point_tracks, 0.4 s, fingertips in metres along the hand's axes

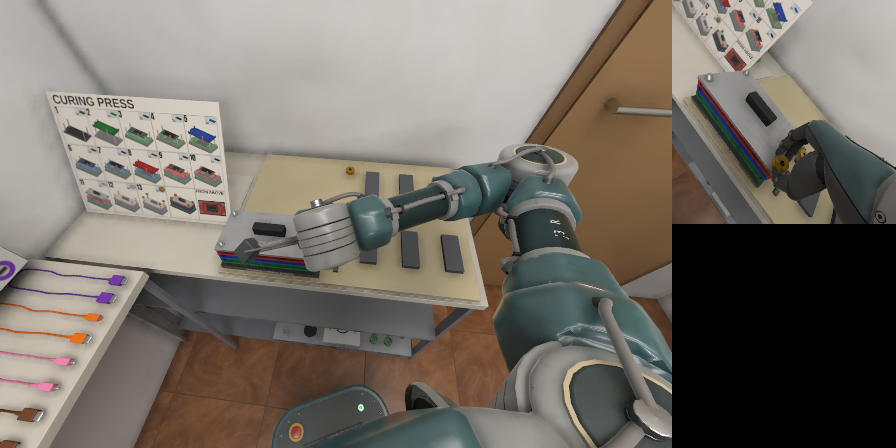R -53 52 538, -1 60 80, -24 -78 58, 20, tips 15 30 124, 24 65 125, 6 64 125, -10 41 57, -22 41 51. Base. Head -17 53. Camera 571, 0 -59 -80
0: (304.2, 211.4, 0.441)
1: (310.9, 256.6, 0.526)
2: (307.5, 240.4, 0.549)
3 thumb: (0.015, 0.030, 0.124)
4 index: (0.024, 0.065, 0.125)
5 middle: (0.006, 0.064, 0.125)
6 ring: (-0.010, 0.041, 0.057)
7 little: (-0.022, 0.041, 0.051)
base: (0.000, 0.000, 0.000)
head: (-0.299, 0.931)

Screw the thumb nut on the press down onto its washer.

0: (303.2, 211.8, 0.440)
1: (311.5, 257.7, 0.524)
2: (305.8, 239.3, 0.550)
3 thumb: (0.015, 0.027, 0.124)
4 index: (0.024, 0.069, 0.125)
5 middle: (0.006, 0.068, 0.125)
6 ring: (-0.010, 0.040, 0.058)
7 little: (-0.021, 0.041, 0.052)
head: (-0.297, 0.931)
